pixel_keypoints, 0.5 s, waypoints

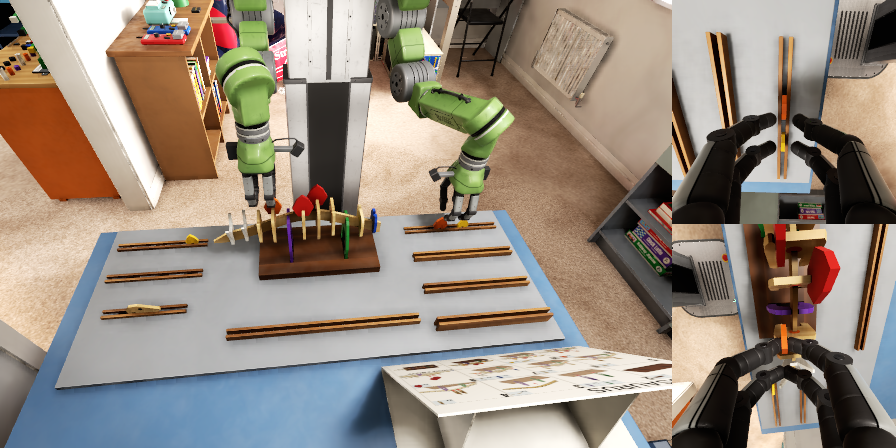R -154 -52 740, -3 72 69, 8 69 -72, 0, tips 18 -7 146, 18 9 146, -18 4 145, -18 -5 145. L 294 -33 883, -3 68 74, -11 -73 67, 17, tips 18 17 146, 18 -16 147, -18 -17 147, -18 16 147. Base. Camera 698, 4 -68 -74

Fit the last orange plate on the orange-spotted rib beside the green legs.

R420390497427458500427467500t500526484i500463475m500466475r500534475 L627430511610475513616494507t500500500i500500500m500500500r500500500 B500500500
